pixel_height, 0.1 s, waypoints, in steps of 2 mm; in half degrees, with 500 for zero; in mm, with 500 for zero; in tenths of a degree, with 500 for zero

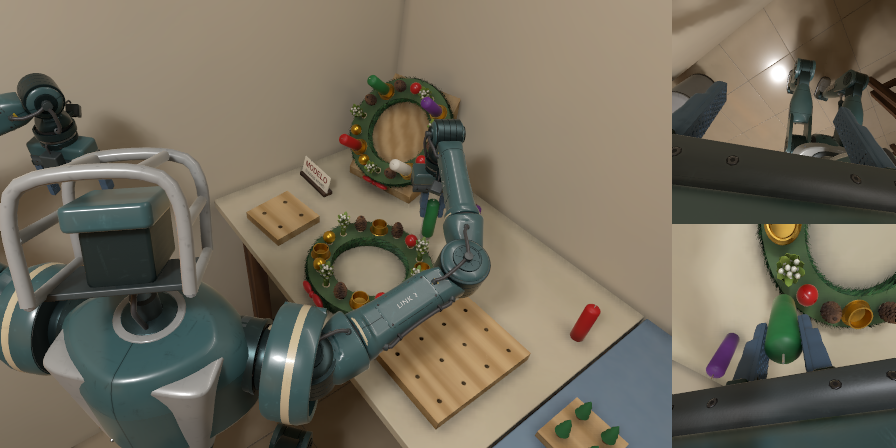R 239 763 863, 0 100 -1, -100 0 1, 29. L -488 632 756, 0 100 0, 98 0 -19, 110. Base. Camera 1716, 1 68 73, 100 -2 0

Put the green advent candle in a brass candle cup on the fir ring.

R393193482500500499498 L081190542 B500500500
